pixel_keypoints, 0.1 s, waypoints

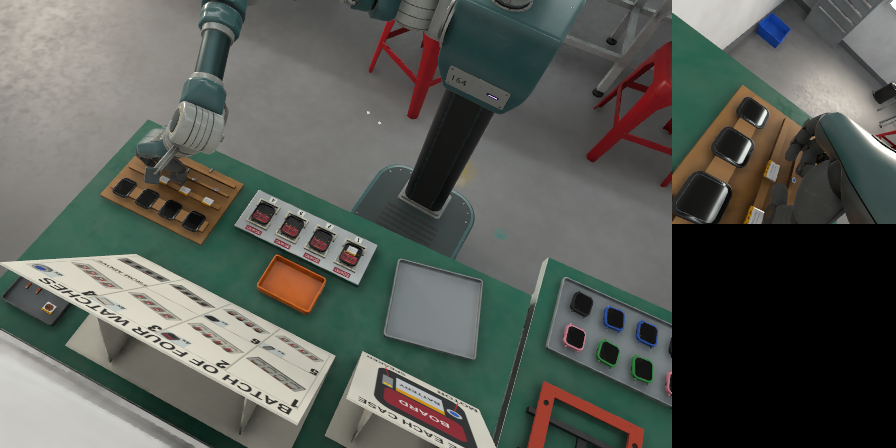R -344 -99 945, -8 48 87, -88 -44 16, 15, tips 18 26 106, 17 68 108, 6 43 74, -10 40 66, -21 39 60. Base. Camera 827, 9 -48 -87

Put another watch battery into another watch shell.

R312376504335437504321426504t500500500m500500500r500500500l500500500 B500500500
